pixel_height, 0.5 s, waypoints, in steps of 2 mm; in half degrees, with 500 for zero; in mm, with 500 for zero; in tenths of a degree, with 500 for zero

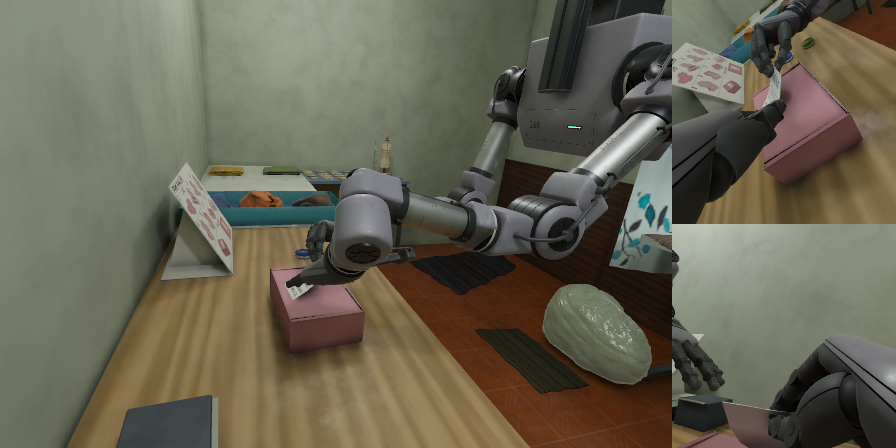R -21 333 771, -25 52 -81, -67 -70 -24, 0, tips 15 40 124, 21 51 125, 5 51 126, -12 43 55, -28 40 51. L 16 342 534, 0 100 0, 39 0 -92, 28, tips 55 -104 74, 30 -141 100, 5 -153 102, -20 -145 98, -44 -123 85. Base. Camera 1256, 2 31 95, 100 -6 0

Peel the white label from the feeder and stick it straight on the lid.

R321260457500504502500t502514495i499491496m500494497r500500500l500499501 L327313447500500500499i501498497r500499499l500499499 B500500500
